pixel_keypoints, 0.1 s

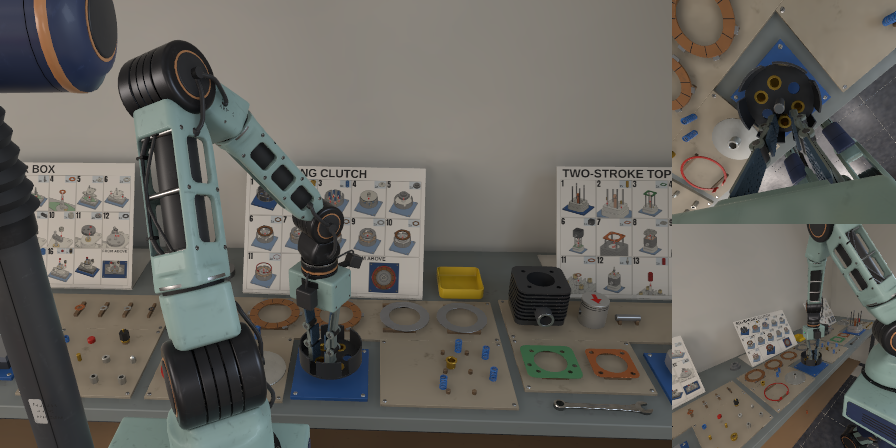R -26 238 1167, 2 88 47, 84 24 -49, 22. Base. Camera 824, -2 -88 -47

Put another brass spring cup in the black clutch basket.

R484613502477687501494697503
